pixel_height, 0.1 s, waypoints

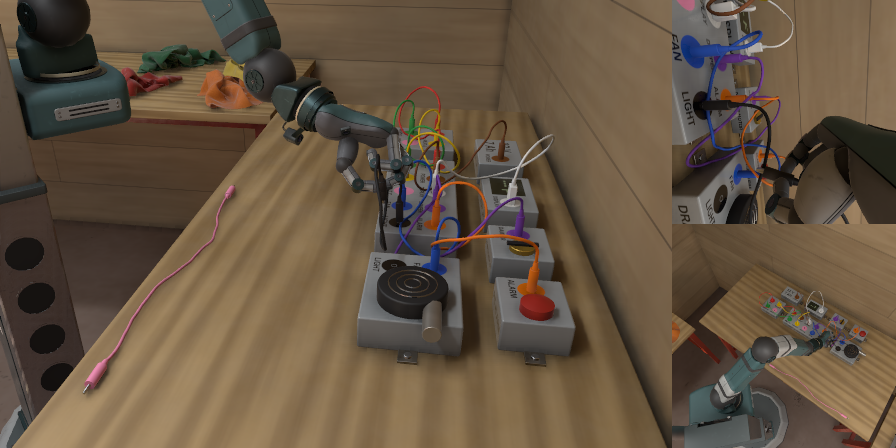R 66 348 761, 24 71 -66, 97 -23 11, 0, tips 18 36 106, 19 57 107, 6 45 63. Base. Camera 481, 0 46 89, 100 0 0

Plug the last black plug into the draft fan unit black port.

R398229105477494511499t500508496i501493496m500500500 B500500500
